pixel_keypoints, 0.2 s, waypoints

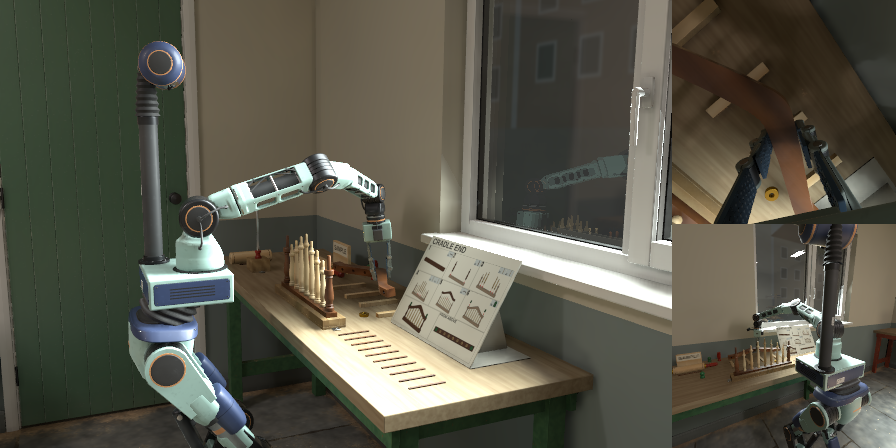R 157 171 2150, 11 98 19, 99 -11 -4, 35. Base. Camera 592, 0 -99 -15

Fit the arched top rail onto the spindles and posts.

R536509493540558496546556497 B500500500
